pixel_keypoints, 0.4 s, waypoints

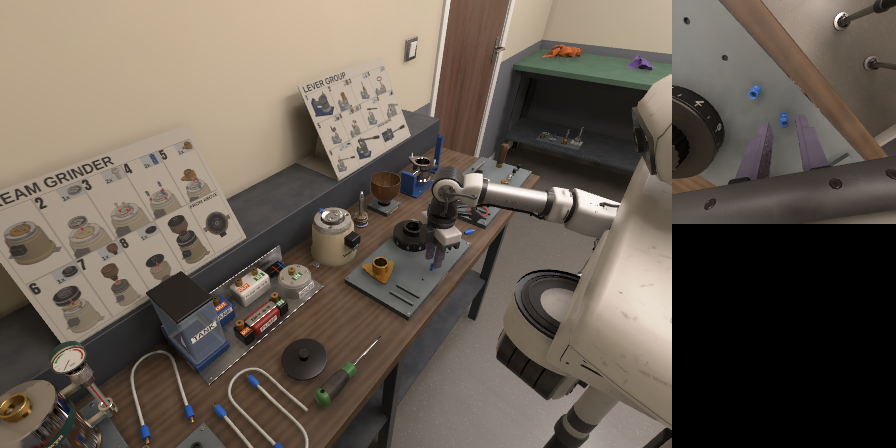R 253 91 954, 2 80 60, 34 56 -76, 26. Base. Camera 697, -2 -79 -61

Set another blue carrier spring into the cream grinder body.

R602502510 B500500500
